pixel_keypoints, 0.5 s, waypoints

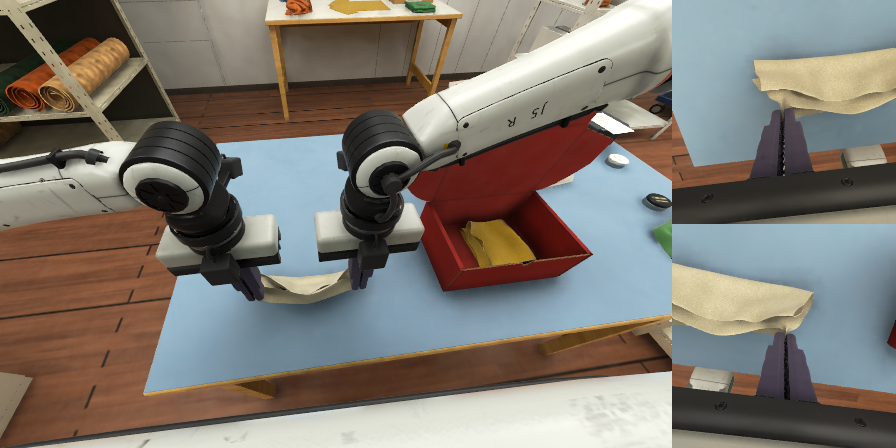R 39 98 425, 0 62 78, 99 -10 9, 2. L -137 113 413, 0 62 78, 99 -11 8, 3. Base. Head -6 52. Camera 488, 0 -62 -78

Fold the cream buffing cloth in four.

R534495335519570374530567373 L376514330417583372398586370 B500500500
